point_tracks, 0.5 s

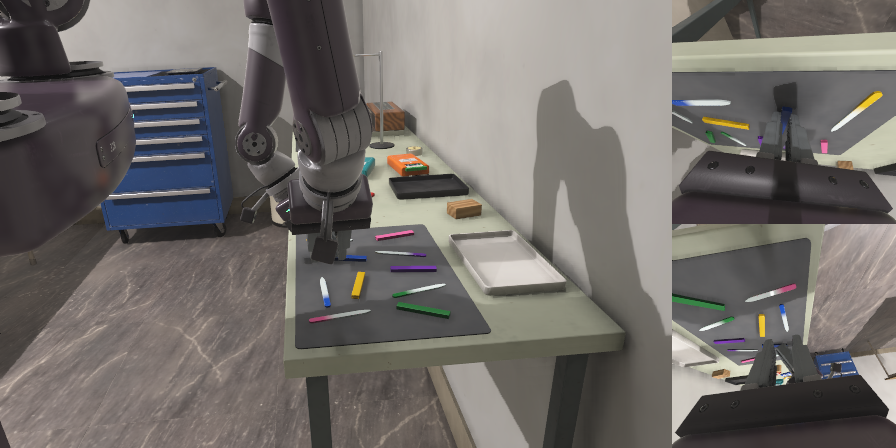R -11 33 666, -3 58 81, -99 8 -10, 25. L -5 44 858, 56 80 22, 17 -38 91, 12. Base. Camera 385, -5 -92 -38
0: (328.8, 191.3, 0.568)
1: (343.2, 245.7, 0.668)
2: (310.1, 248.7, 0.664)
10: (292.3, 192.4, 0.831)
11: (333.5, 244.4, 0.872)
12: (330.2, 252.1, 0.843)
base: (0.000, 0.000, 0.000)

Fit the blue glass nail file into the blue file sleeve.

0: (329.0, 206.5, 0.582)
1: (343.1, 257.6, 0.682)
2: (310.6, 260.6, 0.678)
10: (291.2, 185.7, 0.826)
11: (333.1, 239.1, 0.862)
12: (330.8, 243.9, 0.844)
